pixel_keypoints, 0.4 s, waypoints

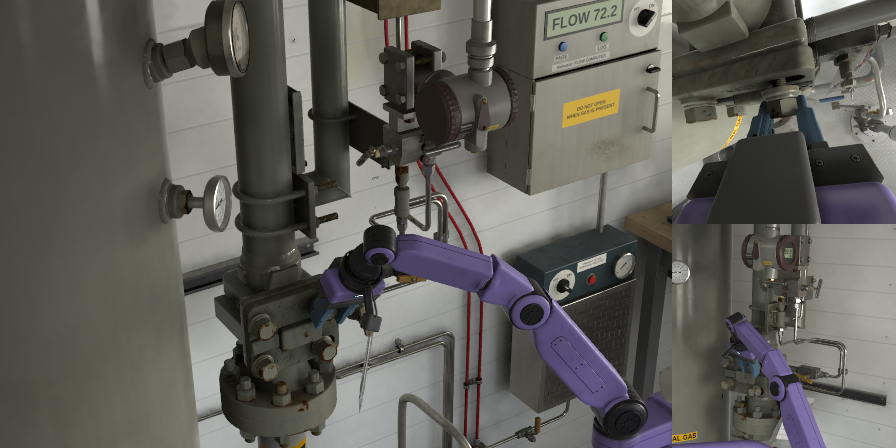R -13 151 1848, -36 56 75, 85 -13 51, 31. Camera 2285, -3 -89 -46

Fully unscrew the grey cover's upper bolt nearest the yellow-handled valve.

R517583500480641503501633500
